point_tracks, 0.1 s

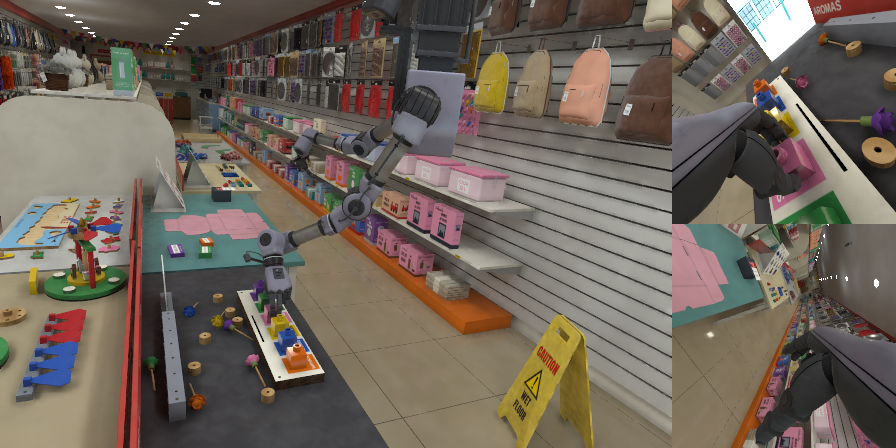R -156 -272 2332, 35 70 63, -49 -44 75, 96, tips 15 -12 123, 26 105 124, 5 106 125, -16 106 122, -40 102 103. L -203 274 1422, -7 96 28, -37 -29 88, 40, tips 14 -17 124, 23 -72 125, 5 -72 125, -12 -43 56, -28 -41 51. Base. Camera 745, 8 -96 -28
0: (296.0, 152.6, 2.257)
1: (310.1, 174.8, 2.289)
2: (300.3, 167.1, 2.376)
3: (0.015, -0.012, 0.123)
4: (0.026, 0.105, 0.124)
5: (0.005, 0.106, 0.125)
6: (-0.016, 0.106, 0.122)
7: (-0.040, 0.102, 0.103)
10: (272.6, 274.2, 1.388)
11: (269.1, 304.8, 1.449)
12: (273.7, 313.4, 1.395)
13: (0.014, -0.017, 0.124)
14: (0.023, -0.072, 0.125)
15: (0.005, -0.072, 0.125)
16: (-0.012, -0.043, 0.056)
17: (-0.028, -0.041, 0.051)
base: (0.000, 0.000, 0.000)

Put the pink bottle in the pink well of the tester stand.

10: (272.8, 272.7, 1.387)
11: (269.3, 303.3, 1.448)
12: (274.0, 312.0, 1.394)
13: (0.014, -0.016, 0.124)
17: (-0.027, -0.040, 0.051)
